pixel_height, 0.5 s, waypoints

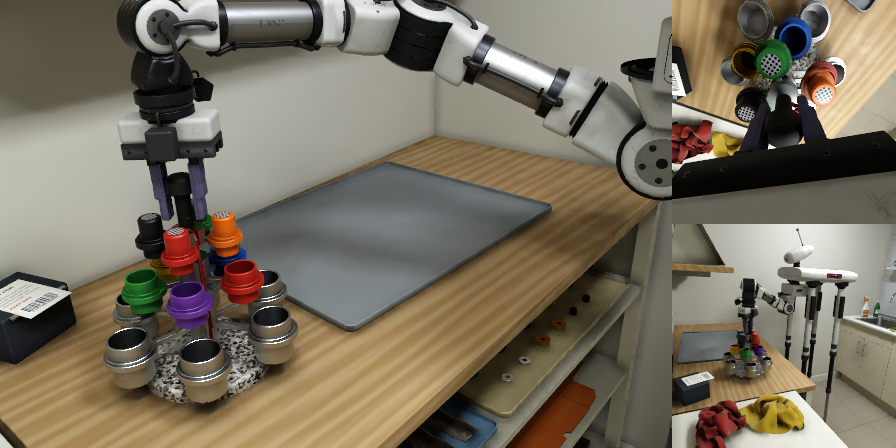R -208 304 738, 0 100 0, 100 0 -7, 33. Base. Camera 541, -2 41 91, 100 5 0

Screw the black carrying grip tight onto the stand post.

R182208237499571499515 B500500500
